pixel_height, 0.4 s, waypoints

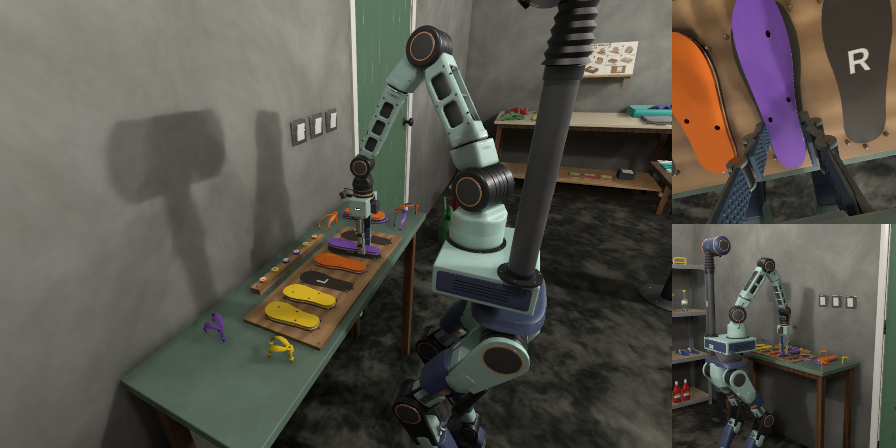R 64 577 1012, 0 100 0, 45 0 89, 38. Base. Camera 612, -2 44 90, 100 6 0

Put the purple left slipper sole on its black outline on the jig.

R363246025500500499529
